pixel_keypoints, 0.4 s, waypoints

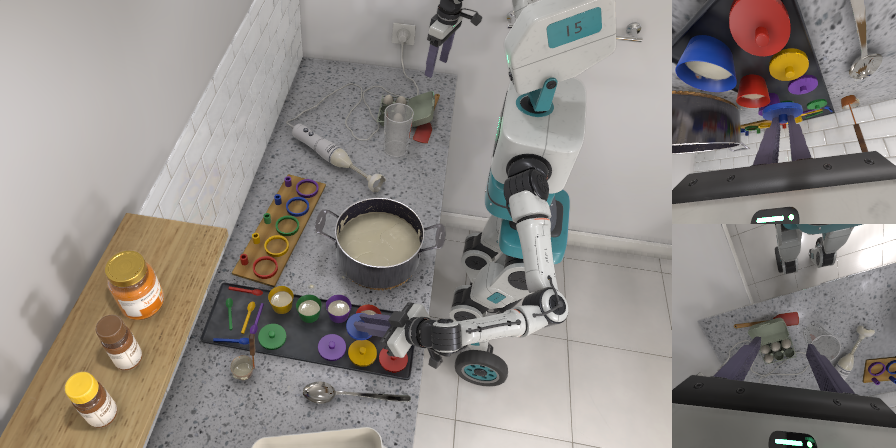R 317 -501 1862, -6 60 80, -58 63 -52, 85. L 67 246 1475, -67 1 74, -57 64 -52, 16. Base. Camera 2320, -1 -63 -77

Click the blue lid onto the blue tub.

R606214500 L599643492566626506571620499 B500500500
